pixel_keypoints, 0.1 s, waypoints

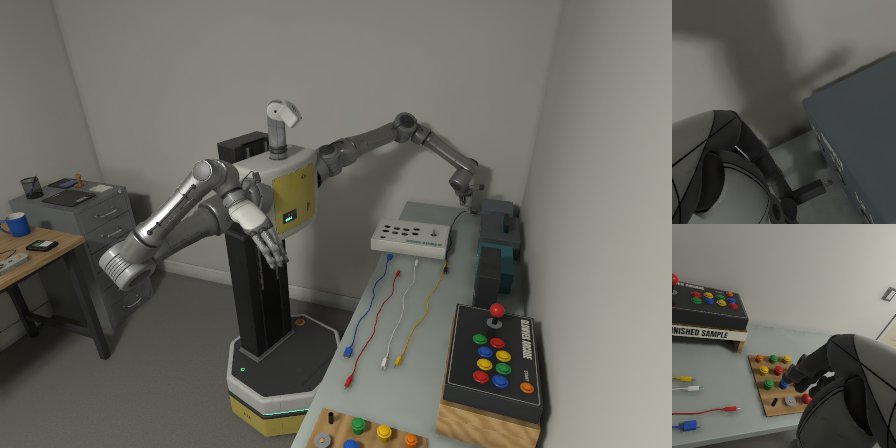R -168 71 1094, 26 84 48, 55 28 -79, 104, tips 9 -10 133, 25 112 135, 7 113 135, -11 113 131. L 623 -56 1963, 22 89 40, -30 45 -84, 0, tips 18 -42 122, 19 -59 124, 7 -48 71, -11 -46 63. Base. Camera 904, -1 -88 -47

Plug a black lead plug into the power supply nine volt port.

R419482499425528500446551500t500500500 L629445500631482500631479500t501494498i501505498m500500501r500500500 B500500500
